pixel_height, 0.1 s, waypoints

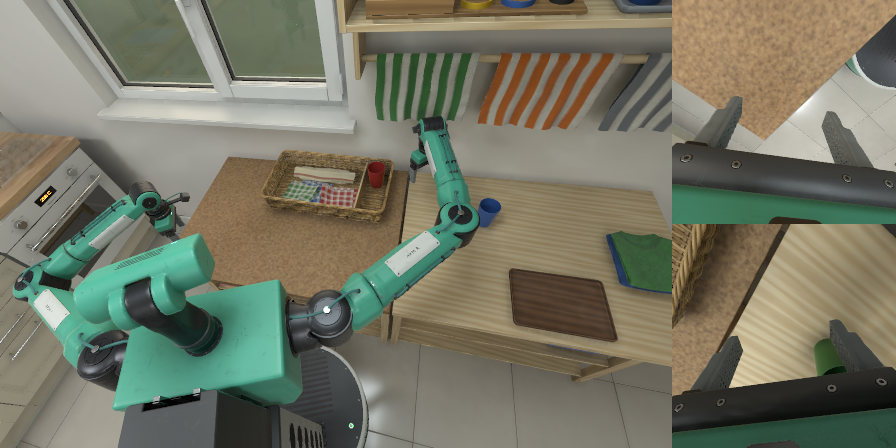R 238 872 844, 0 100 1, 87 0 49, 92. L -655 854 626, 0 100 1, 31 1 -95, 84. Base. Camera 1038, -9 80 59, 99 11 0

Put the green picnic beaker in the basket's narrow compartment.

R435178162499499500500 L180232184 B500500501
